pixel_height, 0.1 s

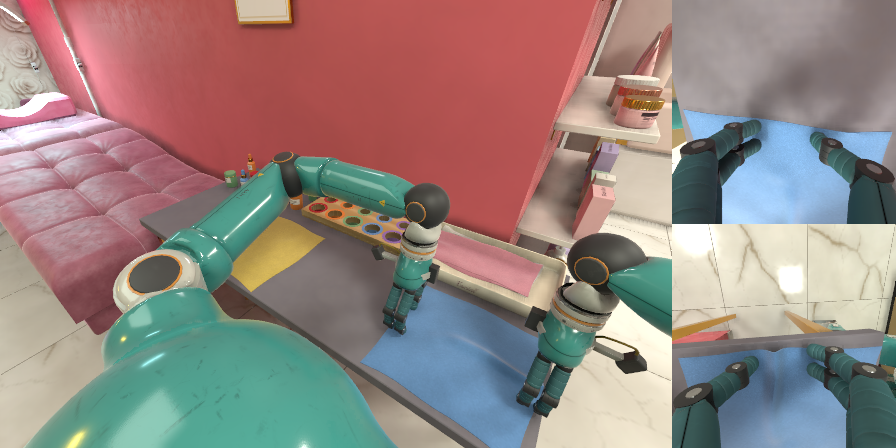R 302 483 265, -6 100 -7, -61 -9 -79, 52, tips 0 -36 145, 12 33 147, -12 33 147. L 125 483 407, -5 100 -8, 61 9 79, 53, tips 0 37 146, 12 -33 147, -12 -33 147. Base. Camera 503, -1 55 83, 100 2 0

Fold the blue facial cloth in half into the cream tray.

R534388018499500501496t500504499i500500500m500500500 L402316018499500501483t500494500i500500500m500500500 B500500500
